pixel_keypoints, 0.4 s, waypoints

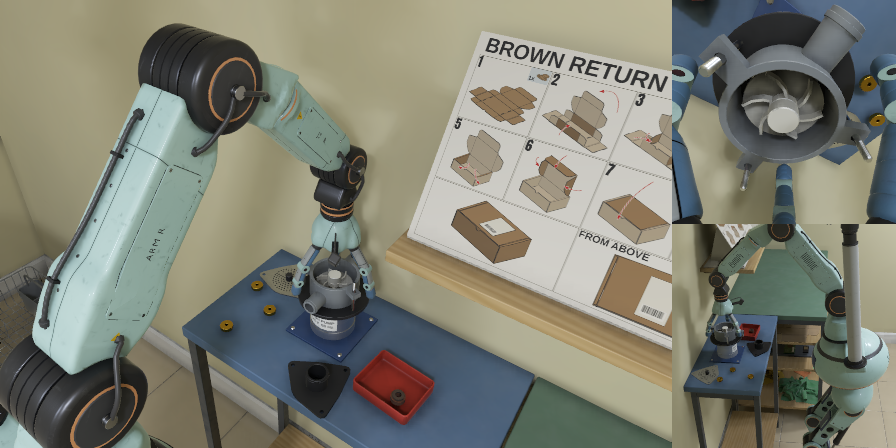R -3 101 1033, -3 81 58, -85 -33 41, 142, tips 0 -81 147, 70 40 147, -70 41 147. Base. Camera 834, 4 -80 -59

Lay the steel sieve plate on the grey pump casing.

R499491490530588495468547488t500512500i489494499m510494500 B500500500
